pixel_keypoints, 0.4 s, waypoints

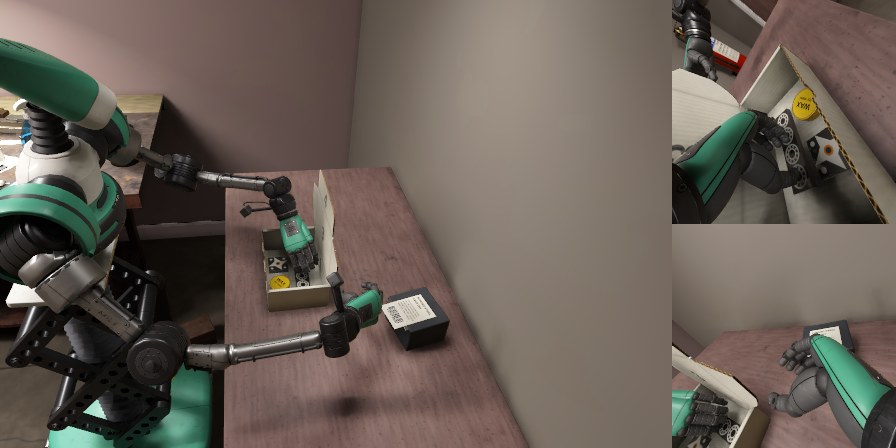R 41 156 1100, -28 -14 95, 96 -14 26, 42, tips 15 18 125, 21 75 126, 4 76 125, -13 76 121, -27 78 109. L -102 108 1317, 21 70 68, -28 -62 73, 40, tips 15 -19 124, 21 -73 125, 4 -75 125, -13 -76 122, -28 -78 110. Base. Camera 1805, 6 -78 -63

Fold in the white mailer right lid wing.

R536601532507582529531576528t500500500i500499499m500499500r500500500l500501500 L451514501461545504465570500t500500500i501494501m500500500r500500500l500500500 B500500500
